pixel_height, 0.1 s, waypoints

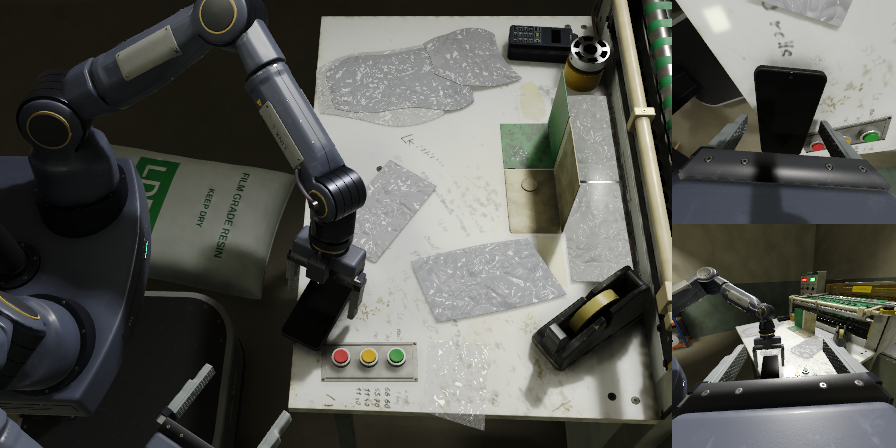R -168 958 327, 54 7 84, 84 -5 -54, 110. L -88 1197 580, -15 94 -29, 88 0 -47, 102. Camera 1232, -5 86 52, 100 5 0

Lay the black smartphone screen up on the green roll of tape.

R242397275500500500500 L320287054500500499500
